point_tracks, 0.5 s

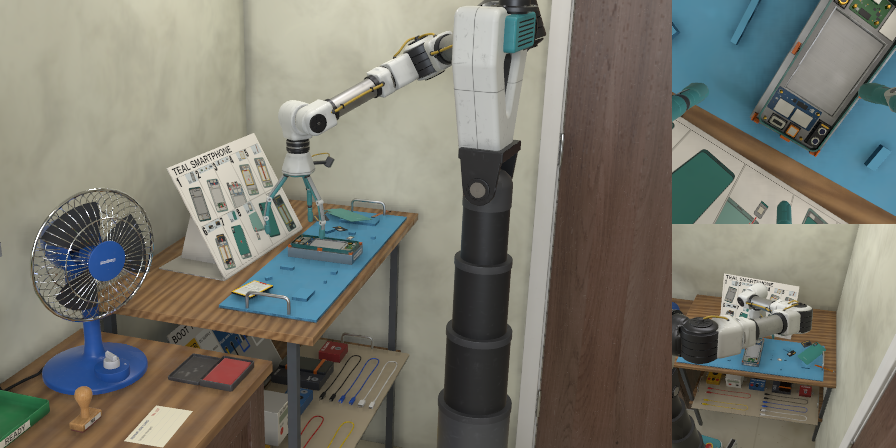R -93 9 2273, 1 95 31, -29 30 -91, 153, tips 0 -83 200, 71 41 200, -72 41 200. Base. Camera 809, 1 -95 -32
0: (298.0, 181.8, 2.236)
1: (309.7, 216.8, 2.351)
2: (287.7, 236.8, 2.195)
3: (0.000, -0.083, 0.200)
4: (0.071, 0.041, 0.200)
5: (-0.072, 0.041, 0.200)
base: (0.000, 0.000, 0.000)

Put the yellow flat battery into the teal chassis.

0: (285.3, 190.8, 2.159)
1: (297.6, 228.9, 2.253)
2: (275.4, 245.0, 2.140)
3: (0.000, -0.061, 0.200)
4: (0.050, 0.029, 0.199)
5: (-0.052, 0.030, 0.199)
